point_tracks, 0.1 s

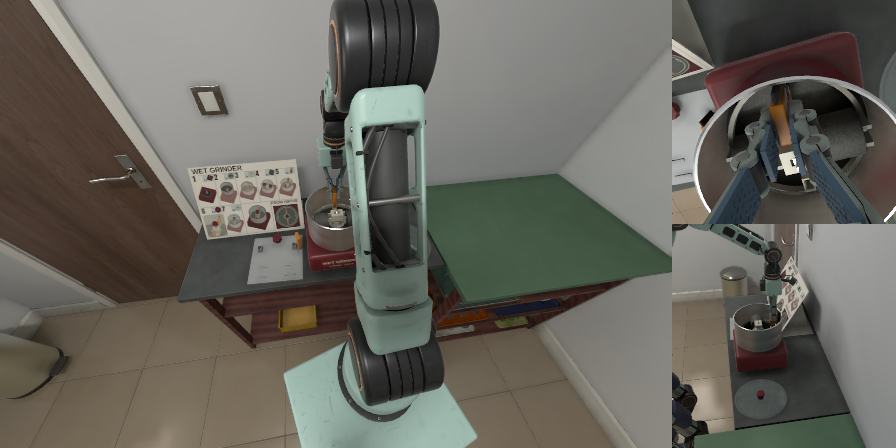R -5 -106 757, -1 67 74, 99 -9 10, 11. Base. Camera 712, 0 -67 -75
0: (333.7, 160.6, 0.667)
1: (329.0, 192.1, 0.755)
2: (338.0, 191.3, 0.758)
base: (0.000, 0.000, 0.000)

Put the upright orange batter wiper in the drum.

0: (333.4, 161.5, 0.679)
1: (330.3, 193.3, 0.763)
2: (336.1, 192.9, 0.765)
